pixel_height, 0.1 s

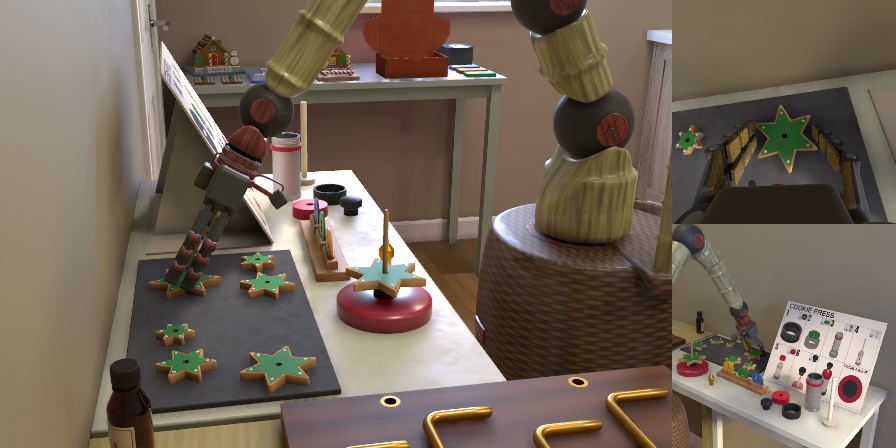R -237 471 1111, -48 87 -13, -11 8 99, 90. Camera 512, 0 34 94, 100 0 0

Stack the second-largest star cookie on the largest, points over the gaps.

R184271032500500500500
